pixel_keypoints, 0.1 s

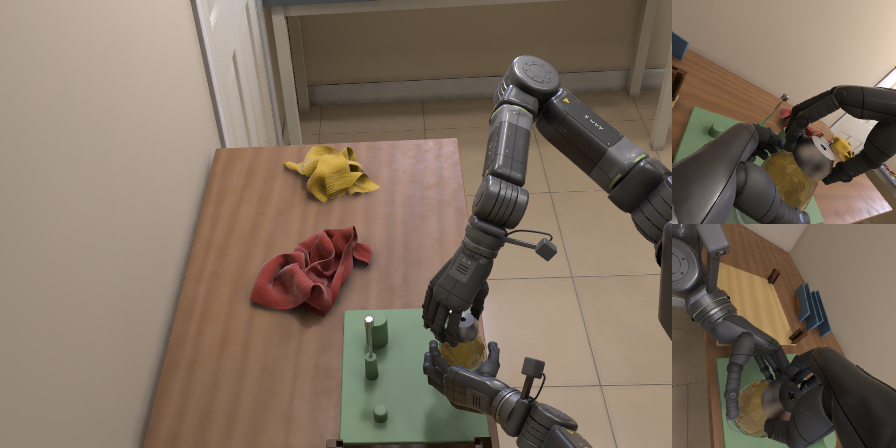R 208 172 1325, 7 75 66, -70 51 -50, 44, tips 16 16 124, 21 76 125, 4 74 125, -12 68 122, -27 85 110. L 213 209 1344, 6 -45 89, 100 -4 -8, 82, tips 15 2 125, 22 -95 125, 4 -96 126, -13 -97 122, -27 -95 107. Camera 1164, -8 -75 -66

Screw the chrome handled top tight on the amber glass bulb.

R626581502632643500616671504t502535490i500479495m502486496r500500500 L632752500654683500596685500t500499500i499502500m500502500r500502500l500501501
